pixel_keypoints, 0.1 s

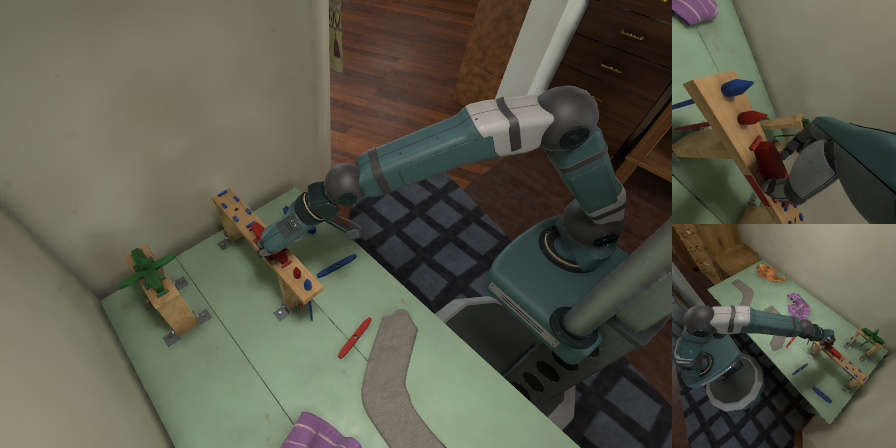R -134 45 810, -34 23 91, -78 48 -41, 20, tips 15 22 125, 16 72 126, 7 43 69. Base. Camera 854, 0 -62 -78

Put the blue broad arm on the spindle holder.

R448508490446517493427534489t500493500i500506500m500500505
